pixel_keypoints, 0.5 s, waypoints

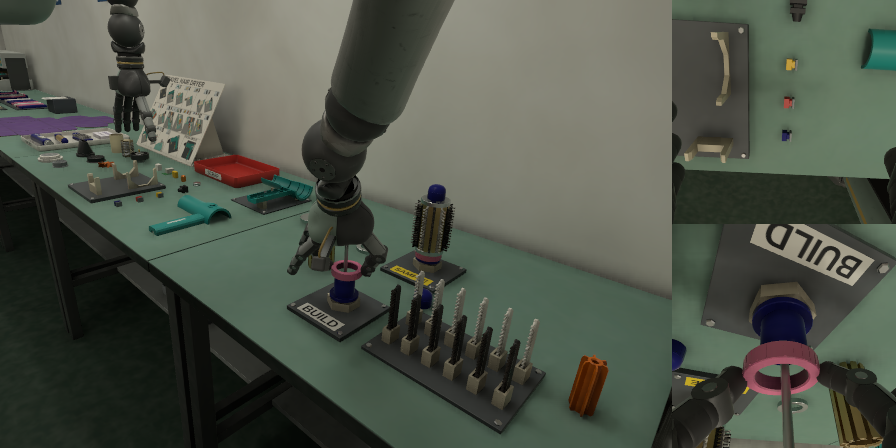R 16 64 695, 8 65 76, -97 -14 21, 43, tips 0 -33 145, 23 82 144, 0 28 146, -23 78 145. L -498 -237 1110, -4 93 38, 71 29 -64, 126, tips 0 76 145, 23 -74 147, 0 -74 147, -23 -74 147. Base. Camera 404, 4 -93 -38

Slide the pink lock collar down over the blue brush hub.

R503493504522571506493563501t500509499i500500500m500487497r500500500 L297285500 B500500500
